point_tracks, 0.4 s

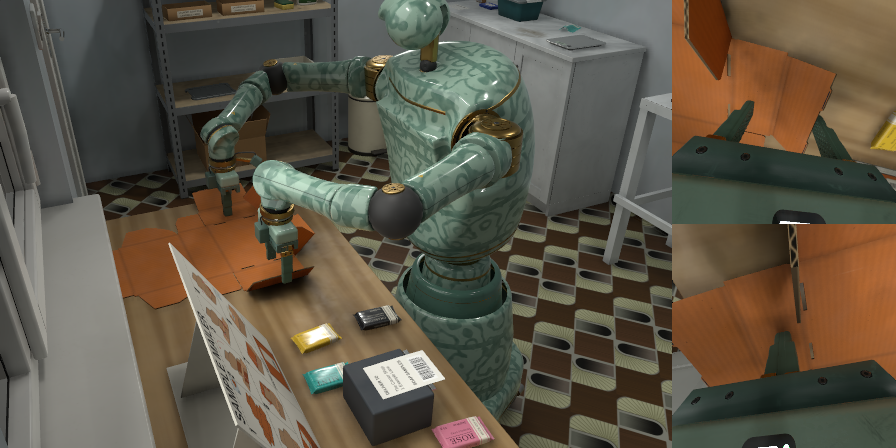R -282 -34 1655, 1 87 49, 42 44 -79, 0. L -123 88 1368, -2 84 55, 43 50 -75, 80. Base. Camera 827, -1 -86 -51
0: (222.3, 167.5, 1.597)
1: (225.5, 208.2, 1.663)
2: (227.7, 211.4, 1.647)
10: (276.2, 217.2, 1.303)
11: (286.7, 277.3, 1.331)
12: (269.5, 251.7, 1.406)
base: (0.000, 0.000, 0.000)

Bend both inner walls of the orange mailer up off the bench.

0: (222.3, 169.5, 1.600)
1: (225.6, 210.1, 1.666)
2: (227.8, 213.3, 1.650)
10: (266.7, 198.6, 1.329)
11: (273.7, 253.0, 1.372)
12: (264.0, 238.5, 1.417)
